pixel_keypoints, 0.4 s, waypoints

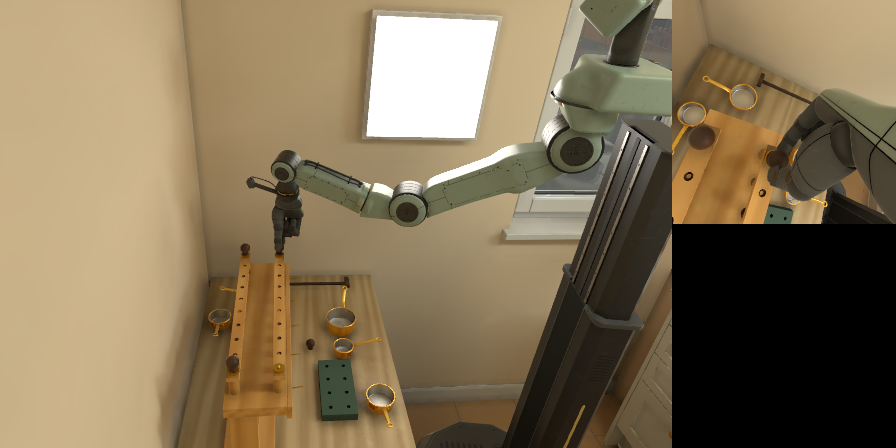R -166 62 1454, -13 99 7, 12 -6 99, 10, tips 20 36 148, 22 76 150, 8 54 76, -13 52 67. Base. Camera 1147, 5 -86 -51

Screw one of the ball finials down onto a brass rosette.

R457474491442530504446530495t505532488i505466485m500500500r500500500 B500500500
